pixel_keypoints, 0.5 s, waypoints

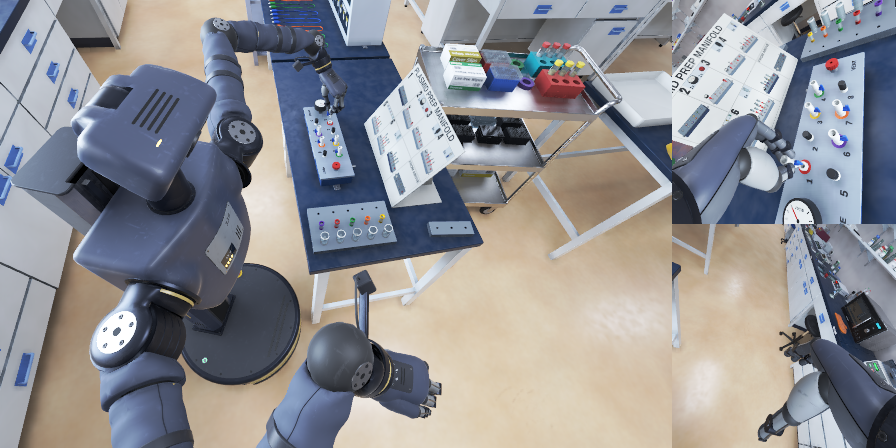R 91 253 506, -9 50 86, 98 20 -1, 96, tips 15 -12 123, 21 106 124, 4 106 125, -13 107 122, -28 104 102. L -17 -425 1120, -9 50 86, -79 -56 25, 4, tips 14 -36 124, 23 -53 125, 7 -56 125, -10 -43 56, -22 -42 51. Base. Camera 1663, 9 -50 -86

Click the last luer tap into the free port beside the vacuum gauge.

R575712500 L496292514493333512495337514t501488496i499506498m500507497r500500500l501501501 B500500499
